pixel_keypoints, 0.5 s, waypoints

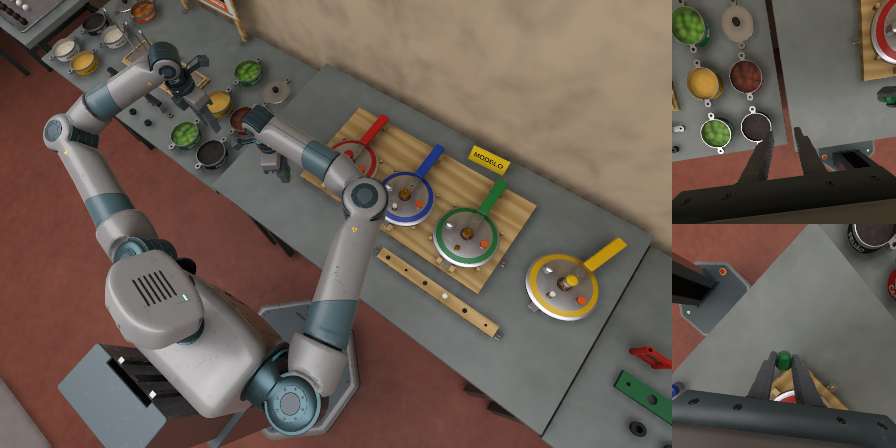R -157 -155 1185, 13 37 92, 2 -93 37, 28. L -388 -309 1185, 14 37 92, 77 54 -33, 38. Base. Camera 1961, -12 -37 -92

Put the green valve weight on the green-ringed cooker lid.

R506413430510449440511440432 L357312500 B500500500
